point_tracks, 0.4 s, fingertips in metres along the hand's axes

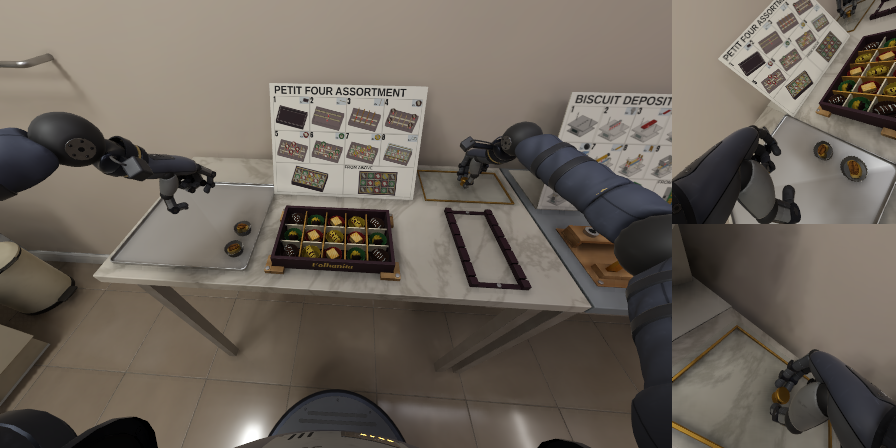R 403 -137 741, 0 67 75, 7 -74 66, 21, tips 16 28 124, 24 63 126, 6 64 125, -10 40 66, -21 39 59. L -312 -51 536, 0 67 75, -48 65 -58, 28, tips 16 -17 107, 16 -77 108, 6 -44 74, -10 -40 66, -22 -39 60. Base. Head 2 48. Camera 484, 0 -67 -74
0: (481.5, 144.3, 0.651)
1: (465.7, 183.5, 0.727)
2: (461.9, 175.3, 0.755)
3 thumb: (0.016, 0.028, 0.124)
4 index: (0.024, 0.063, 0.126)
5 middle: (0.006, 0.064, 0.125)
6 ring: (-0.010, 0.040, 0.066)
7 little: (-0.021, 0.039, 0.059)
10: (169.3, 153.3, 0.446)
11: (187.9, 206.9, 0.522)
12: (205.5, 194.1, 0.550)
13 thumb: (0.016, -0.017, 0.107)
14 index: (0.016, -0.077, 0.108)
15 middle: (0.006, -0.044, 0.074)
16 ring: (-0.010, -0.040, 0.066)
17 little: (-0.022, -0.039, 0.060)
base: (0.000, 0.000, 0.000)
head: (0.040, 0.837)

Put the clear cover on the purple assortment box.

0: (481.5, 144.2, 0.651)
1: (465.3, 182.4, 0.730)
2: (462.3, 176.2, 0.751)
3 thumb: (0.015, 0.028, 0.124)
4 index: (0.024, 0.054, 0.126)
5 middle: (0.006, 0.056, 0.125)
10: (169.2, 153.3, 0.446)
11: (187.8, 206.9, 0.521)
12: (205.5, 194.0, 0.550)
13 thumb: (0.015, -0.017, 0.107)
16 ring: (-0.010, -0.040, 0.065)
17 little: (-0.021, -0.039, 0.059)
